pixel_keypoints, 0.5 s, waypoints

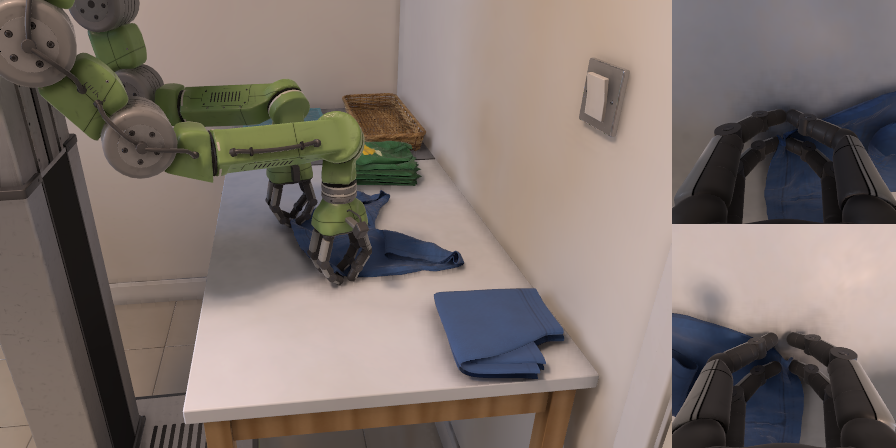R 7 87 1028, 1 89 45, -89 22 -41, 9, tips 19 -14 146, 18 11 145, -18 13 146, -18 -11 144. L -96 -13 1230, 1 90 44, 92 -18 34, 0, tips 19 9 144, 18 -5 142, -18 -10 144, -18 9 143. Base. Camera 1336, -1 -89 -45

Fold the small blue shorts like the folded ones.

R503481502509568500499572503t500504501i500499502m500498501r500499502 L453412501460489501452491501t500487495i500517491m500521490r500480491 B500500500
